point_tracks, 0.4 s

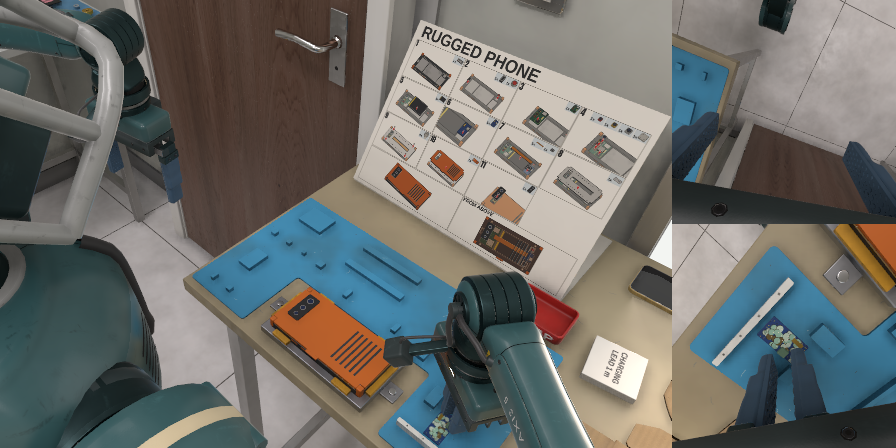R 143 230 676, -4 73 68, -24 -67 70, 14. L -278 -67 815, -4 73 68, -84 -39 37, 110. Base. Camera 1495, 3 -73 -68
0: (474.2, 357.7, 0.594)
1: (459.4, 427.3, 0.664)
2: (448.3, 401.6, 0.688)
10: (125.1, 104.4, 0.733)
11: (112.1, 160.8, 0.839)
12: (176.2, 193.2, 0.791)
base: (0.000, 0.000, 0.000)

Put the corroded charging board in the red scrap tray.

0: (473.8, 357.4, 0.594)
1: (465.7, 423.3, 0.667)
2: (442.0, 405.1, 0.683)
10: (125.1, 104.5, 0.733)
11: (112.1, 160.9, 0.839)
12: (176.1, 193.3, 0.791)
